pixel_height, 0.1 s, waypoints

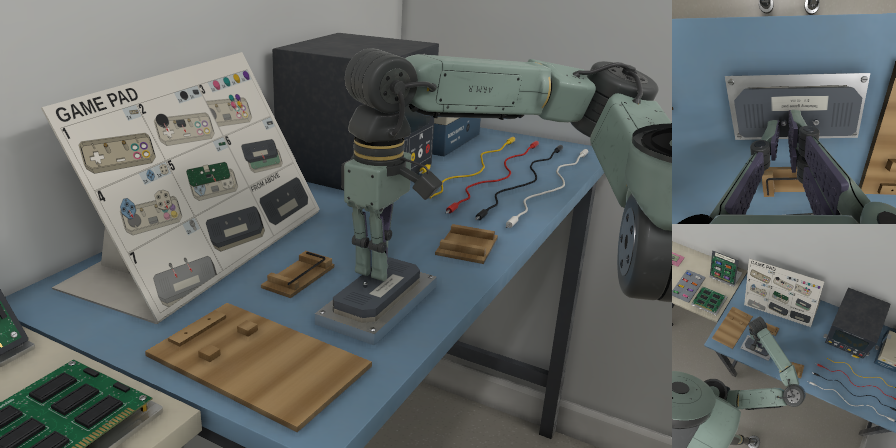R 56 434 848, 0 100 0, -56 0 -83, 11. Base. Camera 487, 0 41 91, 100 0 0

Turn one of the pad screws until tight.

R374261053500477500489 B500500500
